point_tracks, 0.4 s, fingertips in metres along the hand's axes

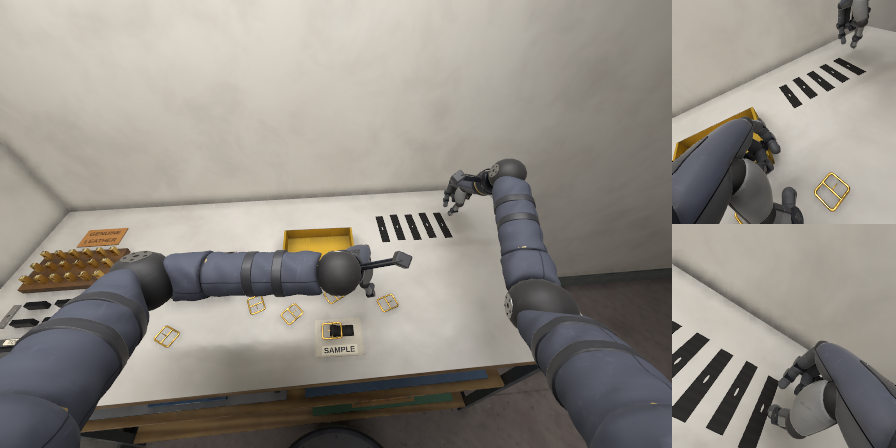R 347 -51 804, -11 70 71, -7 -71 70, 11, tips 15 28 124, 15 65 126, 6 43 74, -10 40 66, -21 39 59. L 83 128 620, 33 66 68, 0 72 -70, 27, tips 16 -17 107, 16 -76 107, 6 -43 74, -10 -41 66, -22 -39 60. Base. Head 0 46. Camera 621, 0 -69 -72
0: (465.5, 174.0, 0.719)
1: (449.4, 209.8, 0.793)
2: (445.7, 203.1, 0.815)
3 thumb: (0.015, 0.028, 0.124)
4 index: (0.015, 0.065, 0.126)
5 middle: (0.006, 0.043, 0.074)
6 ring: (-0.010, 0.040, 0.066)
7 little: (-0.021, 0.039, 0.059)
10: (356.0, 246.6, 0.539)
11: (371.0, 285.5, 0.603)
12: (369.1, 268.3, 0.636)
13 thumb: (0.016, -0.017, 0.107)
14 index: (0.016, -0.076, 0.107)
15 middle: (0.006, -0.043, 0.074)
16 ring: (-0.010, -0.041, 0.066)
17 little: (-0.022, -0.039, 0.060)
base: (0.000, 0.000, 0.000)
head: (0.001, 0.804)

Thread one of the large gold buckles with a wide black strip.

0: (465.5, 174.2, 0.719)
1: (449.4, 210.0, 0.793)
2: (445.6, 203.2, 0.815)
4 index: (0.015, 0.066, 0.125)
10: (370.5, 272.9, 0.531)
11: (389.9, 300.6, 0.607)
12: (380.5, 283.6, 0.638)
13 thumb: (0.016, -0.017, 0.106)
15 middle: (0.006, -0.043, 0.075)
16 ring: (-0.010, -0.041, 0.067)
17 little: (-0.021, -0.039, 0.060)
